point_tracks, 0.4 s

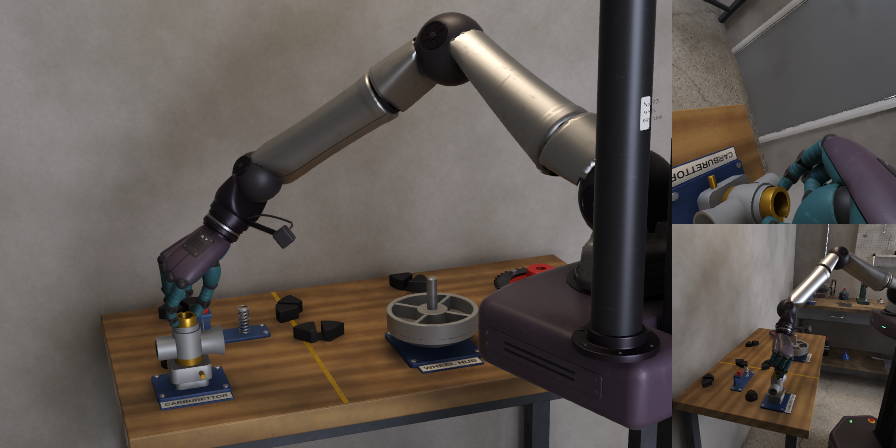R -227 137 1688, -20 83 52, -69 26 -67, 15, tips 17 26 124, 16 68 125, 6 45 63, -10 43 56, -22 41 51. Camera 1563, -4 -95 -30
0: (195.7, 249.2, 1.625)
1: (193.8, 310.4, 1.700)
2: (175.5, 317.7, 1.676)
3: (0.017, 0.026, 0.124)
4: (0.016, 0.068, 0.125)
5: (0.006, 0.045, 0.063)
6: (-0.010, 0.043, 0.056)
7: (-0.022, 0.041, 0.051)

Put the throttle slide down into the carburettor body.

0: (195.7, 248.7, 1.625)
1: (193.5, 310.1, 1.699)
2: (175.9, 317.1, 1.677)
5: (0.006, 0.045, 0.062)
7: (-0.021, 0.041, 0.052)
